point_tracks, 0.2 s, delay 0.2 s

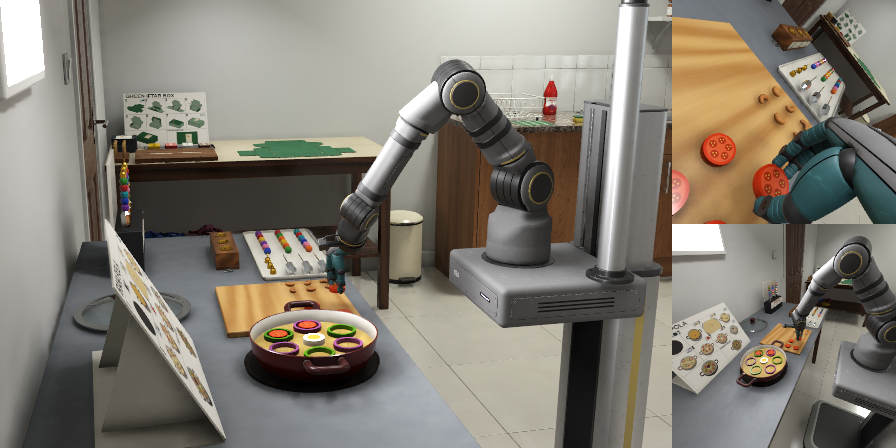R 2 133 1766, 0 97 24, -32 -23 92, 29, tips 13 17 105, 18 58 105, 3 58 105. Base. Camera 1424, 0 -97 -24
0: (335.8, 230.9, 1.737)
1: (339.5, 287.4, 1.744)
2: (332.4, 280.7, 1.789)
3: (0.013, 0.017, 0.105)
4: (0.018, 0.058, 0.105)
5: (0.003, 0.058, 0.105)
base: (0.000, 0.000, 0.000)

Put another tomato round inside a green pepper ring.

0: (338.0, 218.4, 1.649)
1: (342.8, 276.5, 1.666)
2: (332.8, 272.5, 1.692)
3: (0.014, 0.029, 0.103)
4: (0.018, 0.051, 0.103)
5: (0.003, 0.054, 0.104)
